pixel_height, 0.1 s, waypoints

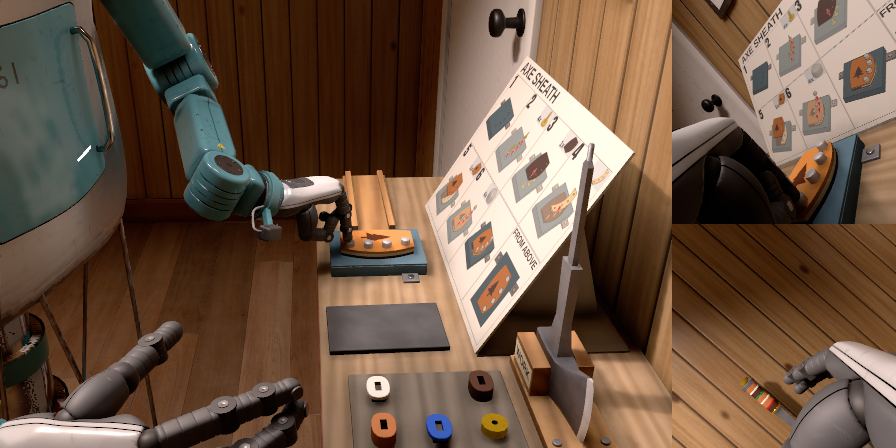R -77 299 385, 65 -9 75, 75 -5 -66, 96, tips 15 -12 123, 21 106 124, 4 106 125. L 6 501 946, 40 89 23, -69 46 -56, 0, tips 21 -44 80, 16 -54 126, 6 -44 74. Base. Camera 552, 0 45 89, 100 1 0

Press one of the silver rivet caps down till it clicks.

R224364253500500500500 L344230058498500504500t501500500i502510497m500500500 B500500500
